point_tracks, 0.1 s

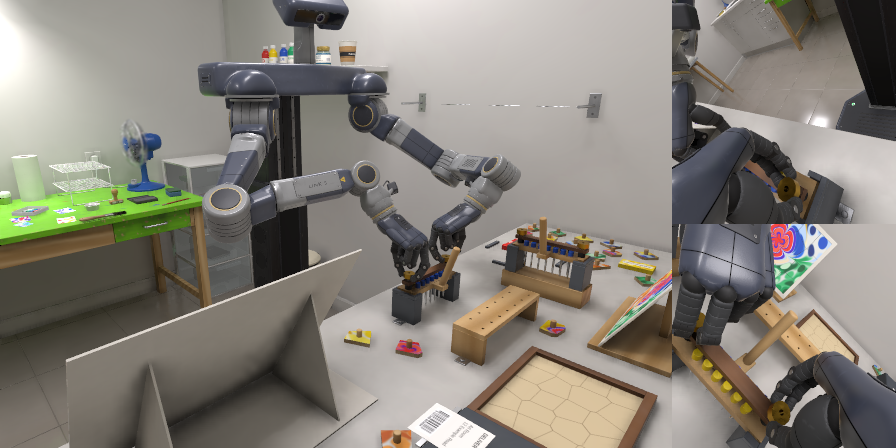R 165 110 984, 2 95 30, 84 15 -51, 17, tips 16 30 124, 25 61 126, 6 61 126, -10 42 56, -22 42 51. L 273 79 1081, 1 96 29, 99 -5 11, 17, tips 17 -29 124, 24 -62 125, 6 -61 125, -10 -43 56, -22 -42 50. Base. Camera 509, -1 -96 -29
0: (410.2, 221.0, 0.948)
1: (400.8, 270.2, 0.993)
2: (415.9, 273.5, 0.974)
3: (0.016, 0.030, 0.124)
4: (0.025, 0.061, 0.126)
5: (0.006, 0.061, 0.126)
6: (-0.010, 0.042, 0.056)
7: (-0.022, 0.042, 0.051)
10: (448.3, 208.2, 1.046)
11: (452.4, 254.7, 1.083)
12: (437.9, 255.5, 1.079)
13: (0.017, -0.029, 0.124)
14: (0.024, -0.062, 0.125)
15: (0.006, -0.061, 0.125)
16: (-0.010, -0.043, 0.056)
17: (-0.022, -0.042, 0.050)
base: (0.000, 0.000, 0.000)

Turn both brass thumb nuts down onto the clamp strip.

0: (409.6, 221.5, 0.949)
1: (404.3, 270.7, 0.994)
2: (410.5, 274.0, 0.976)
3: (0.018, 0.042, 0.120)
4: (0.023, 0.052, 0.123)
5: (0.006, 0.052, 0.122)
6: (-0.010, 0.043, 0.056)
10: (448.3, 208.5, 1.046)
11: (449.6, 255.9, 1.077)
12: (440.4, 254.9, 1.084)
13: (0.014, -0.042, 0.120)
14: (0.023, -0.054, 0.123)
15: (0.006, -0.056, 0.123)
16: (-0.011, -0.043, 0.055)
